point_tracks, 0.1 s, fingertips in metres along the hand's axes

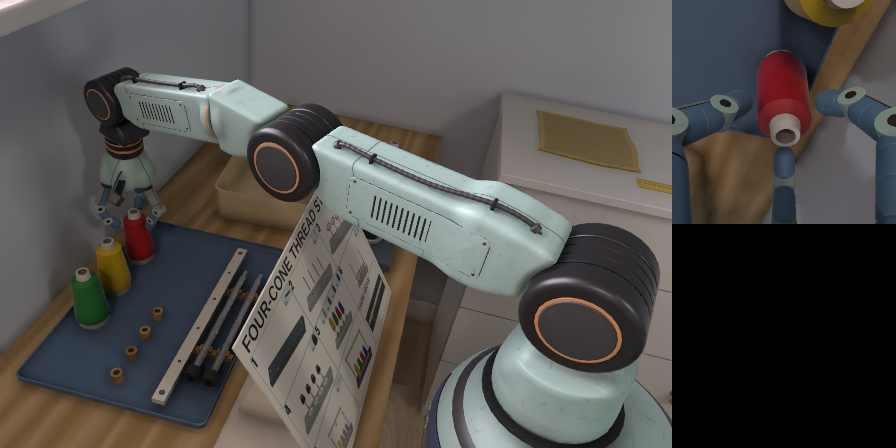R -377 -16 1009, -14 73 67, -89 -39 24, 53, tips 0 -35 146, 30 17 147, -29 17 146. Base. Camera 751, 10 -78 -61
0: (126.4, 162.8, 0.929)
1: (149.3, 222.1, 1.000)
2: (118.4, 207.0, 1.017)
3 thumb: (0.000, -0.035, 0.146)
4 index: (0.030, 0.017, 0.147)
5 middle: (-0.029, 0.017, 0.146)
base: (0.000, 0.000, 0.000)

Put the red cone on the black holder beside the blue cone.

0: (127.2, 170.6, 0.939)
1: (149.8, 228.7, 1.010)
2: (119.1, 213.5, 1.027)
3 thumb: (0.000, -0.034, 0.146)
4 index: (0.030, 0.017, 0.146)
5 middle: (-0.030, 0.017, 0.146)
